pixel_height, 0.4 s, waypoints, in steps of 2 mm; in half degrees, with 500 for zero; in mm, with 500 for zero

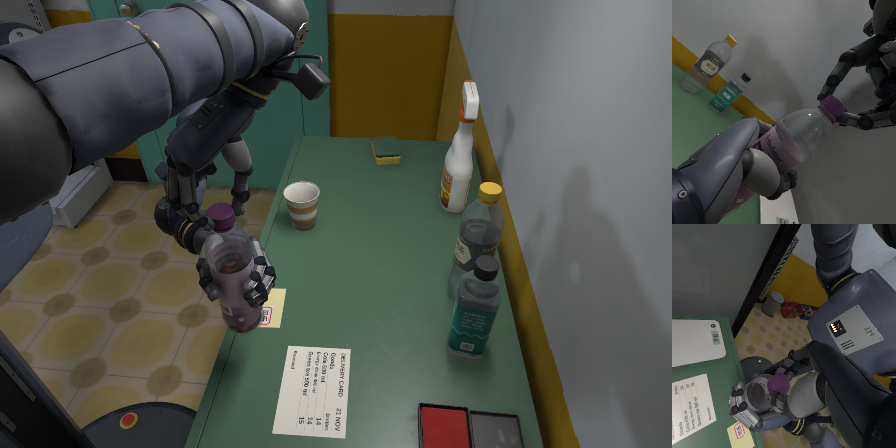R -145 336 426, -1 100 1, -82 0 -57, 23, tips 20 27 124, 24 66 125, 6 65 125, -10 43 56, -22 42 51. L -144 446 396, 11 1 -99, -99 5 -11, 29, tips 16 -25 123, 21 -71 124, 4 -68 123, -12 -71 122, -27 -75 109. Camera 1506, -1 65 76, 100 2 0

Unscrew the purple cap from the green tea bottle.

R217207586500403499485t495538483i497480493m499482491r500500500l500500500 L229288531500501500485t500483496i500508499m500500500r500500500l501504500
